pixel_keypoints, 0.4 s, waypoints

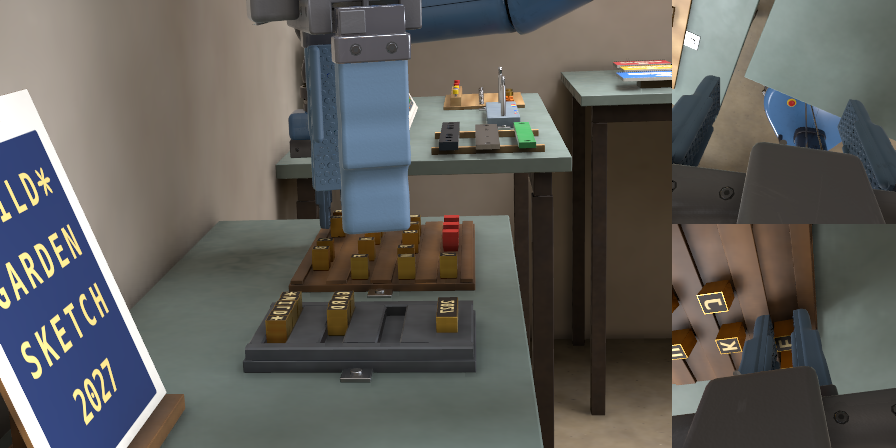R 1 -9 1282, 5 98 22, -100 3 8, 16. L 9 -20 529, 5 97 22, -14 -21 97, 94. Base. Camera 1125, -5 -97 -22

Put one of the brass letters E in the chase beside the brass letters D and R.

R493300489507455490490456488 L508098500
